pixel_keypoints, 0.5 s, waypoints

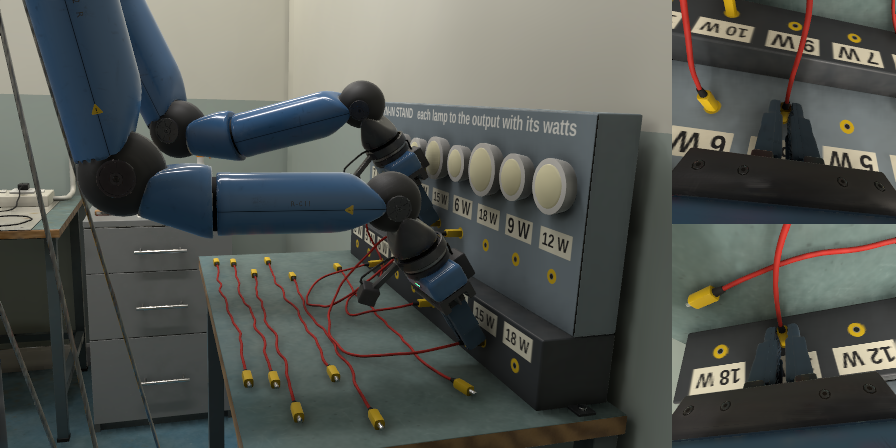R 182 150 845, 51 80 33, -28 -21 94, 11. L 156 -13 1063, 51 80 31, -25 -21 95, 11. Base. Camera 361, 3 -98 -20

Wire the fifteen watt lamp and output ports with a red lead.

R592562499639673495624655506 L556400500585484507595492493 B501500500
